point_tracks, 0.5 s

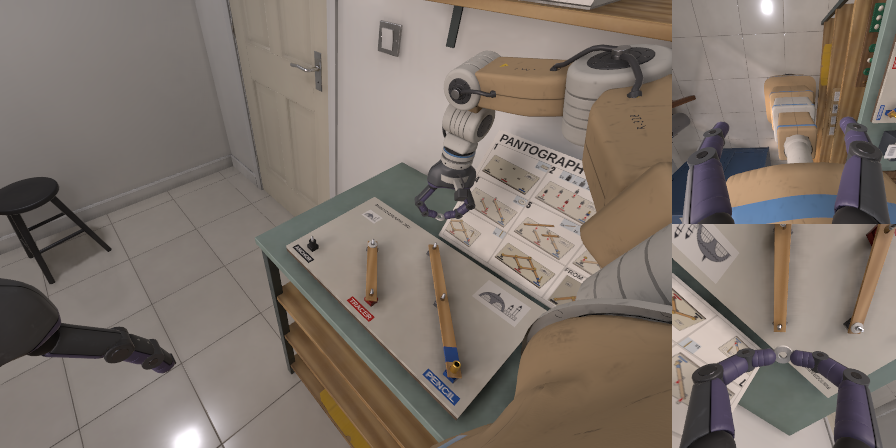R 234 -14 747, 0 73 68, -100 -7 7, 14, tips 0 -17 130, 0 14 130. L -210 151 253, 0 74 67, 76 -43 48, 126, tips 0 75 146, 0 -74 147. Base. Head -40 42. Camera 633, 0 -74 -67
0: (451.4, 172.5, 0.665)
1: (446.2, 217.3, 0.746)
2: (430.7, 216.3, 0.749)
3: (0.000, -0.017, 0.130)
4: (0.000, 0.014, 0.130)
10: (-66.3, 340.4, 0.173)
11: (158.2, 359.9, 0.288)
12: (-67.7, 499.4, 0.218)
13: (0.000, 0.075, 0.146)
14: (0.000, -0.074, 0.147)
base: (0.000, 0.000, 0.000)
head: (-0.700, 0.735)

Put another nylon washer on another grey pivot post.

0: (447.9, 195.4, 0.701)
1: (440.8, 235.6, 0.782)
2: (432.0, 235.1, 0.783)
3: (0.000, -0.014, 0.129)
4: (0.000, 0.009, 0.128)
10: (-65.5, 338.8, 0.175)
11: (157.7, 358.9, 0.290)
12: (-67.1, 497.4, 0.220)
head: (-0.698, 0.735)
